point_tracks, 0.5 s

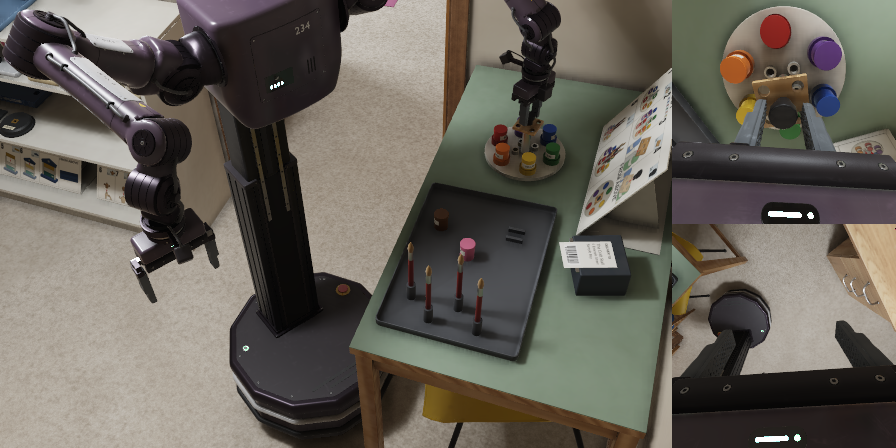R -261 91 1337, 8 68 73, -82 46 -35, 110. L 495 -275 2006, 7 68 73, 74 -53 42, 37. Base. Camera 1447, -8 -68 -73
0: (165.4, 228.9, 1.249)
1: (215.0, 258.0, 1.360)
2: (147.5, 295.2, 1.314)
10: (534.0, 77.0, 1.919)
11: (535.7, 110.1, 2.018)
12: (521.4, 120.6, 1.994)
base: (0.000, 0.000, 0.000)

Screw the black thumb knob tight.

0: (165.3, 228.9, 1.249)
1: (215.0, 258.1, 1.360)
2: (147.5, 295.3, 1.315)
10: (533.8, 76.9, 1.918)
11: (524.2, 108.3, 2.026)
12: (533.2, 122.0, 1.987)
